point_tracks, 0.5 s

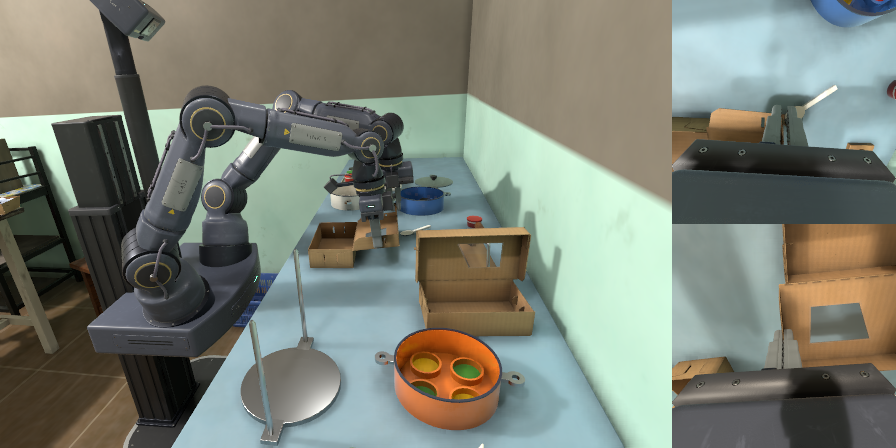R 96 40 895, 17 92 36, 12 -38 92, 0. L 168 -52 1098, 17 86 49, 98 -11 -15, 7. Base. Camera 457, -6 -92 -38
0: (369.6, 191.0, 0.851)
1: (376.6, 242.1, 0.885)
2: (376.7, 238.3, 0.904)
10: (390.0, 165.3, 1.040)
11: (399.0, 204.0, 1.096)
12: (389.4, 205.1, 1.100)
base: (0.000, 0.000, 0.000)

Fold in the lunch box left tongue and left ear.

0: (369.6, 191.0, 0.852)
1: (376.5, 241.9, 0.886)
2: (376.7, 238.2, 0.904)
10: (389.9, 165.2, 1.039)
11: (397.8, 204.2, 1.095)
12: (390.7, 205.0, 1.098)
